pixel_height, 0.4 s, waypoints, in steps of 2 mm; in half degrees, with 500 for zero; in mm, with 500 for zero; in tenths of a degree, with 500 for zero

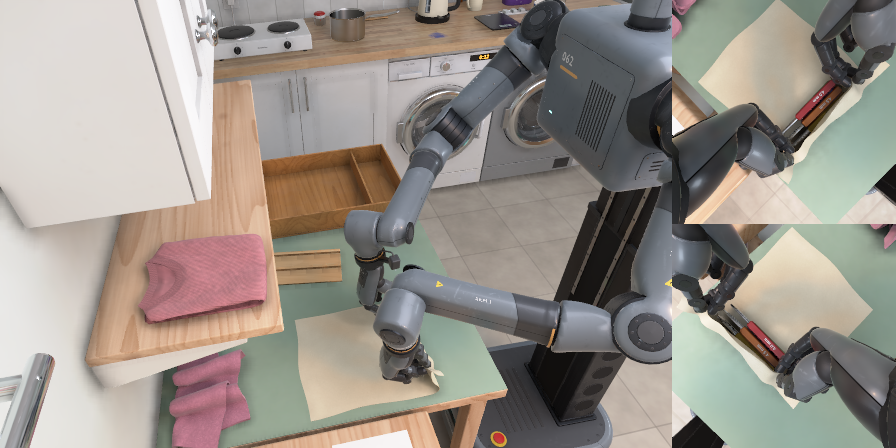R 100 822 692, 69 71 12, -65 69 -33, 0, tips 17 44 120, 24 58 124, 6 56 123, -14 42 56. L 132 822 539, 69 71 13, 72 -69 -8, 0, tips 17 -38 123, 24 -51 125, 6 -49 125, -14 -42 56. Base. Camera 1699, -3 64 77, 100 5 0

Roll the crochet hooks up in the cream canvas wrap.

R391306437503500484500t502515493i499487495m500493496r500500500 L414365437503500484501t504474488i499516493m500512493r500500501 B500500500
